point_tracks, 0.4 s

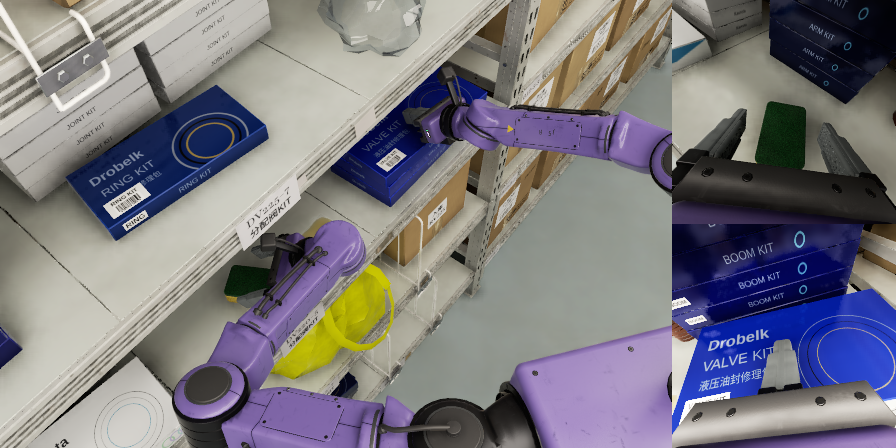R 152 -219 1240, -52 -22 82, 75 -57 33, 0. L -150 95 1112, -75 26 61, 17 -81 56, 94. Camera 1900, -8 -58 -81
0: (449.9, 119.8, 1.141)
1: (406.2, 117.6, 1.237)
2: (413.3, 112.6, 1.243)
10: (299.9, 260.2, 1.039)
11: (260.3, 249.0, 1.144)
12: (245.0, 302.8, 1.080)

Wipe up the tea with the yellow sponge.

0: (449.4, 121.4, 1.144)
1: (406.1, 119.7, 1.240)
2: (413.1, 114.7, 1.247)
10: (291.5, 267.0, 1.071)
11: (253.7, 255.5, 1.175)
12: (238.5, 308.2, 1.112)
